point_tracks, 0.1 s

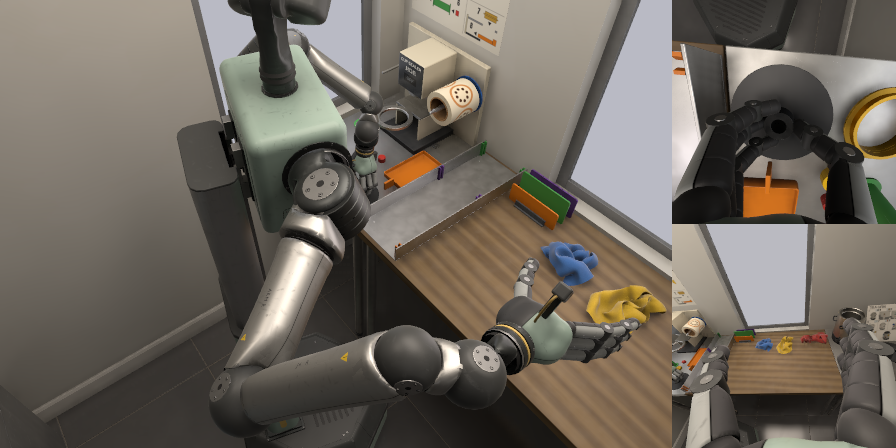R 331 107 747, 76 -27 59, 62 59 -52, 126, tips 0 -75 145, 23 74 147, 0 74 147, -23 74 147. L 78 -120 1790, -7 72 69, -58 -59 56, 28, tips 0 18 142, 23 -13 144, 0 -28 147, -23 -12 143. Base. Camera 1317, -4 -66 -75
0: (525.0, 333.5, 0.676)
1: (530.3, 266.3, 0.785)
2: (619.2, 336.1, 0.709)
3: (0.000, -0.075, 0.145)
4: (0.023, 0.074, 0.147)
5: (0.000, 0.074, 0.147)
6: (-0.023, 0.074, 0.147)
10: (362.2, 158.3, 1.708)
11: (354.0, 183.3, 1.803)
12: (362.7, 191.2, 1.777)
13: (0.000, 0.018, 0.142)
14: (0.023, -0.013, 0.144)
15: (0.000, -0.028, 0.147)
16: (-0.023, -0.012, 0.143)
base: (0.000, 0.000, 0.000)

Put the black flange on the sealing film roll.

0: (525.2, 333.6, 0.676)
1: (530.4, 266.4, 0.785)
2: (619.4, 336.2, 0.709)
10: (362.3, 153.3, 1.692)
11: (356.2, 179.8, 1.785)
12: (362.1, 185.2, 1.767)
13: (0.000, 0.004, 0.137)
14: (0.023, -0.009, 0.142)
15: (0.000, -0.003, 0.140)
16: (-0.023, -0.009, 0.143)
base: (0.000, 0.000, -0.001)
